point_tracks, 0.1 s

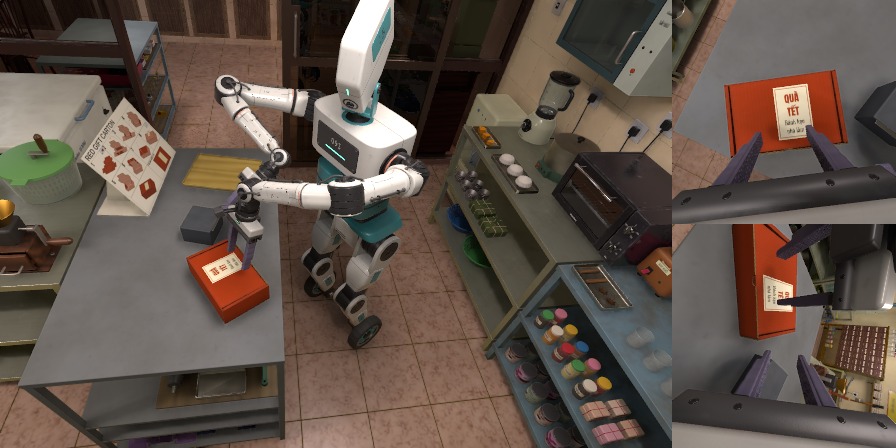R -362 -31 1264, -69 73 4, -47 -40 -79, 48. L -312 105 1192, -28 77 57, -64 -59 49, 80. Base. Camera 1073, 9 -69 -71
0: (252.1, 187.8, 1.259)
1: (235.0, 217.8, 1.291)
2: (221.1, 209.5, 1.238)
10: (242.8, 227.1, 1.124)
11: (229.6, 246.2, 1.216)
12: (245.5, 266.1, 1.167)
base: (0.000, 0.000, 0.000)

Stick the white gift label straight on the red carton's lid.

0: (249.8, 183.2, 1.252)
1: (239.7, 215.7, 1.304)
2: (217.1, 205.2, 1.234)
10: (253.5, 226.4, 1.101)
11: (239.4, 245.9, 1.194)
12: (256.1, 266.2, 1.145)
